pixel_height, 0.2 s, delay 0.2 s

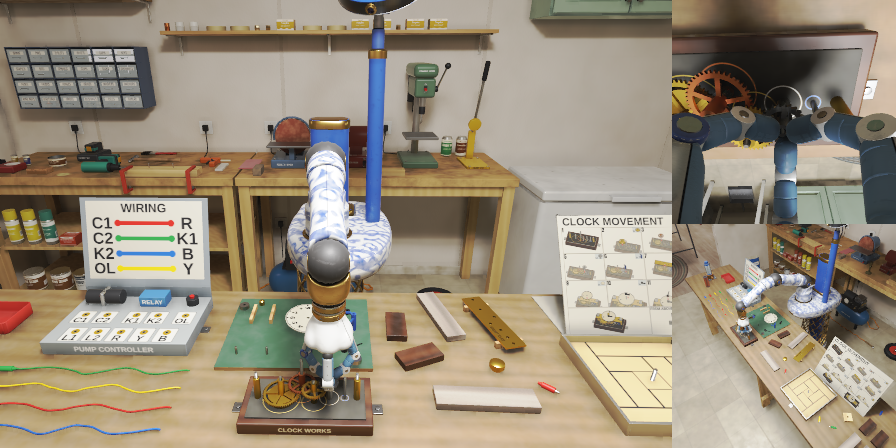R -14 576 634, 0 100 0, 84 0 -54, 7, tips 0 -12 133, 10 5 132, -9 7 133. Base. Camera 651, 0 38 93, 100 0 0

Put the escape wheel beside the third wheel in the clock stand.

R329379073500500500504t500498500i502501500m498501500 B500500500
